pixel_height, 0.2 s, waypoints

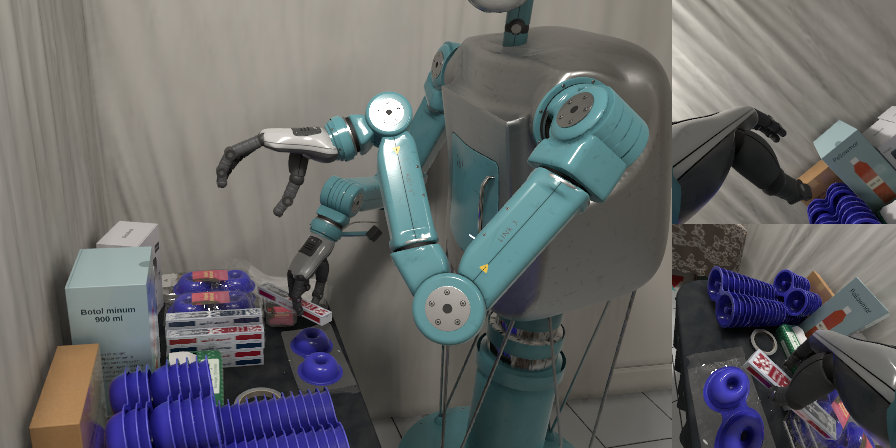R -24 622 1056, 1 100 0, -68 1 -73, 12, tips 15 28 124, 15 65 125, 7 45 63. L -106 324 866, -52 85 -10, 83 53 16, 80, tips 15 1 124, 21 -94 126, 4 -95 125. Camera 755, 2 39 92, 100 -5 0

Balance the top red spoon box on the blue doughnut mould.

R311309128501518500488t501515496i502485496m500500500 L252192432500500500499t499500501i500500500m500500500
